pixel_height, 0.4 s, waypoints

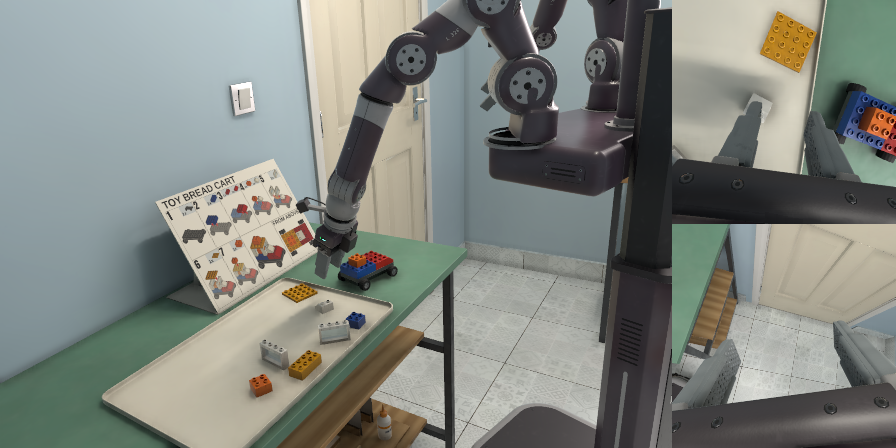R 421 228 1564, -54 73 42, 26 -34 91, 94. L -61 507 1086, -26 92 29, 60 -9 80, 44. Base. Camera 611, -3 35 94, 100 9 0

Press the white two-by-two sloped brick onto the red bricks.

R485096383500500500500 L325279084511535525500 B500500500
